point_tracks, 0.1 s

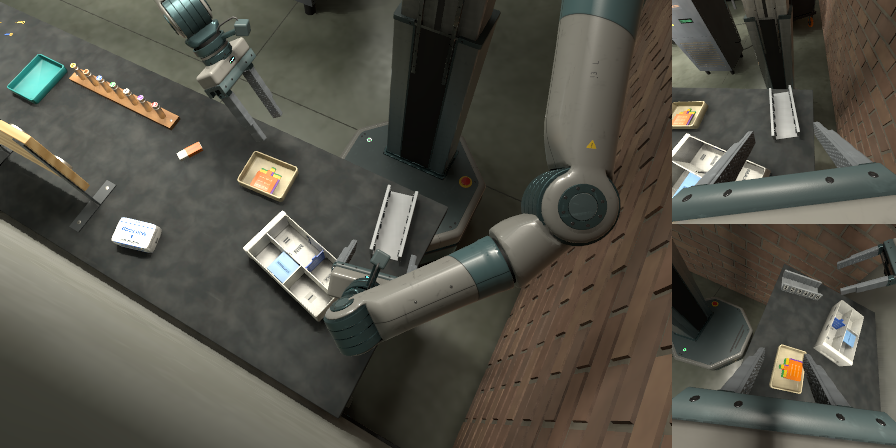R -148 -216 999, 47 65 59, -36 75 -55, 70. L 91 61 910, 25 -33 91, 95 24 -17, 108. Camera 1824, -7 -38 -92
0: (232.5, 75.6, 0.928)
1: (275.2, 109.6, 1.024)
2: (256.8, 136.2, 0.974)
10: (370.1, 281.4, 0.801)
11: (413.4, 262.5, 0.899)
12: (349.9, 245.8, 0.921)

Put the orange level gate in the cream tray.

0: (230.8, 72.3, 0.920)
1: (274.7, 105.1, 1.016)
2: (256.8, 132.8, 0.969)
10: (369.4, 280.0, 0.770)
11: (413.4, 263.9, 0.871)
12: (347.9, 246.6, 0.893)
